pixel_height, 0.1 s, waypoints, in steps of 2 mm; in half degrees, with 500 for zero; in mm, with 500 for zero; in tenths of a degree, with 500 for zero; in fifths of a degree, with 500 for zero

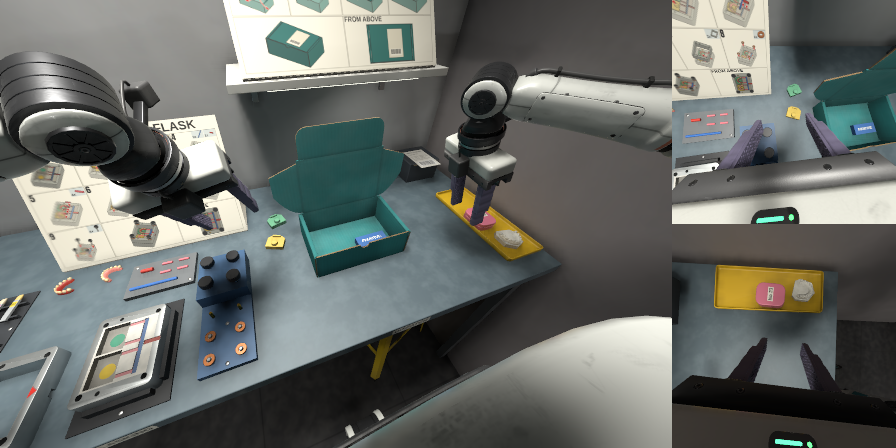R 303 337 400, 29 95 8, 23 1 -97, 62. L -201 279 318, 1 85 53, 92 -21 32, 80. Base. Head -22 44. Camera 1253, 0 69 72, 100 0 0

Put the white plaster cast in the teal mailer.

R477209457500499497500 L229212487499499501500 B500500500 E502497
